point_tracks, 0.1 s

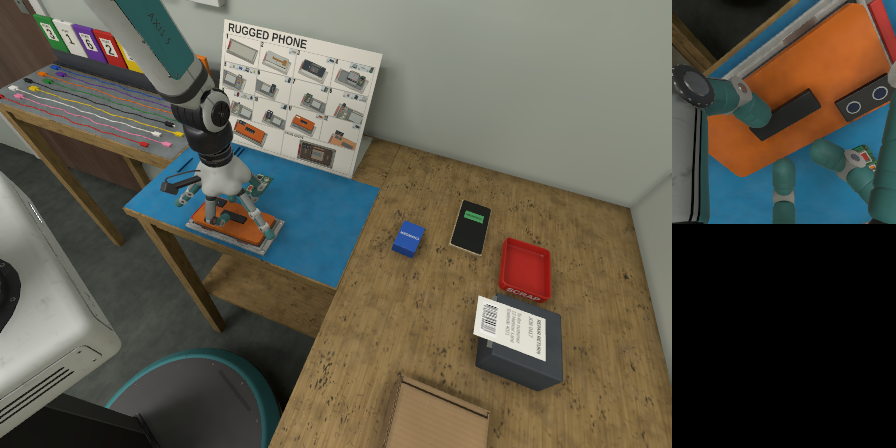R -225 -30 717, -4 62 78, 37 -72 59, 40, tips 0 -28 133, 111 -36 131, 16 23 133, -16 23 133, -111 -36 131. Base. Camera 604, 4 -62 -79
0: (220.1, 168.3, 0.623)
1: (225.1, 219.2, 0.699)
2: (240.2, 200.3, 0.734)
3: (0.000, -0.028, 0.133)
4: (0.111, -0.036, 0.131)
5: (0.016, 0.023, 0.133)
6: (-0.016, 0.023, 0.133)
7: (-0.111, -0.036, 0.131)
base: (0.000, 0.000, 0.000)

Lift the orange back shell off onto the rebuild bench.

0: (220.2, 169.8, 0.625)
1: (225.3, 220.0, 0.701)
2: (240.2, 201.0, 0.736)
4: (0.113, -0.037, 0.129)
5: (0.017, 0.023, 0.132)
6: (-0.017, 0.023, 0.132)
7: (-0.113, -0.037, 0.129)
